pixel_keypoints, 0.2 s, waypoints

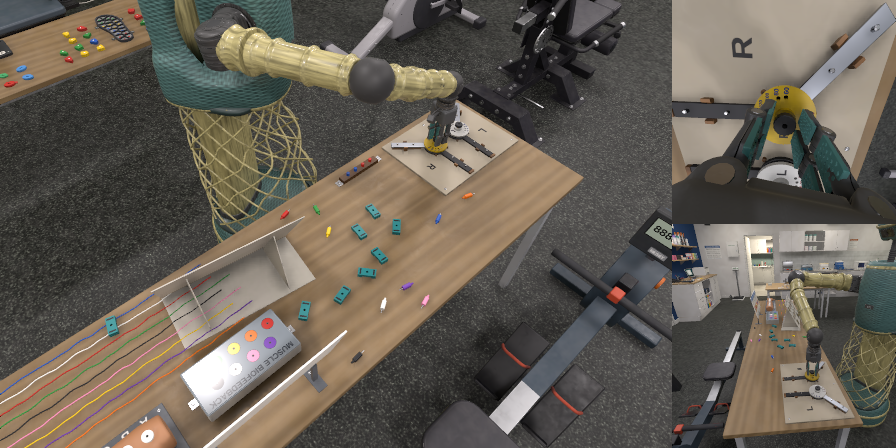R 378 -323 1728, 0 61 79, -46 -70 54, 33. Base. Camera 1232, 0 -61 -79

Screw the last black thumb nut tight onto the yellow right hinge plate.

R606330500604374503596365498 B500500500
